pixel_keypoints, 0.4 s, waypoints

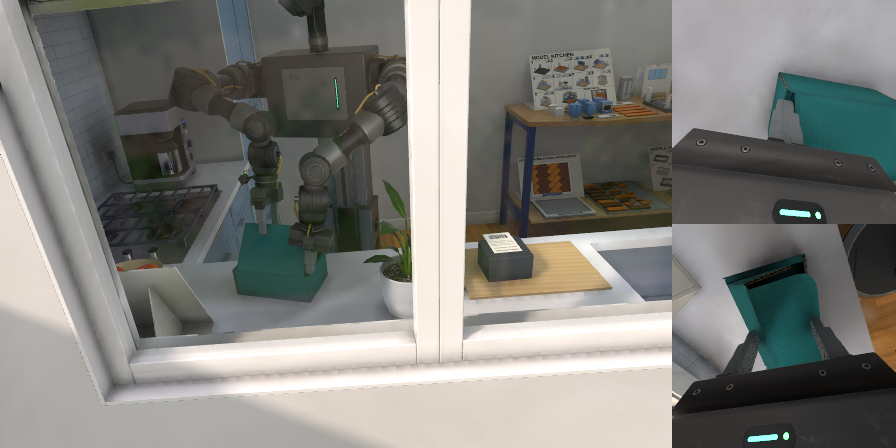R -193 6 1428, 4 96 27, 34 -27 90, 70. L -70 119 1335, -7 87 49, -94 -21 25, 0. Base. Camera 779, -9 -90 -43

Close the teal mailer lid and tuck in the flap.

R432451508426517501440507502 L476513505471569504478571504 B500500500
